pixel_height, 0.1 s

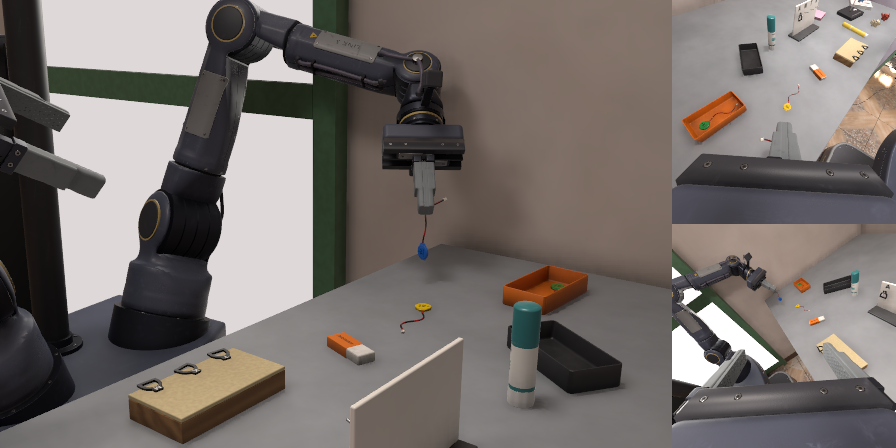R -234 107 671, 64 48 60, 49 35 -80, 110. L 121 230 998, -1 67 -74, -100 0 1, 0. Camera 340, 0 25 97, 100 -1 0

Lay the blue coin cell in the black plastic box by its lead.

R068147234500500500500 L425203110500500500500
